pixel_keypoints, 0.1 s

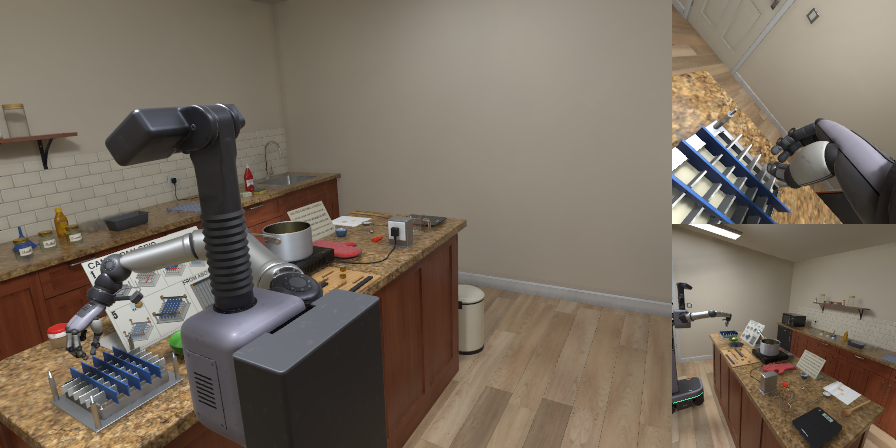R -573 298 1065, 1 97 24, -61 20 -77, 7, tips 13 29 104, 20 49 105, 5 49 105, -8 34 55. Base. Camera 657, -8 -96 -26

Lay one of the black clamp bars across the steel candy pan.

R246618500258688497249693502t500501500i500499500m500500500r500500500 B500500500
